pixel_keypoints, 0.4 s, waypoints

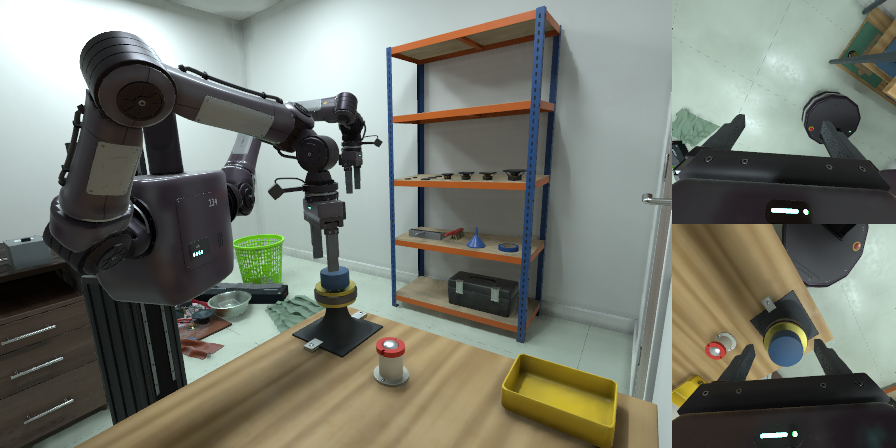R -22 69 711, 6 98 21, -35 -18 92, 85. L 60 -123 1188, 5 98 21, -27 22 -94, 110. Base. Camera 385, -5 -98 -21

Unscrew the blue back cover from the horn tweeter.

R491474512503571522488551504 L515391500512448500521441500 B500500500
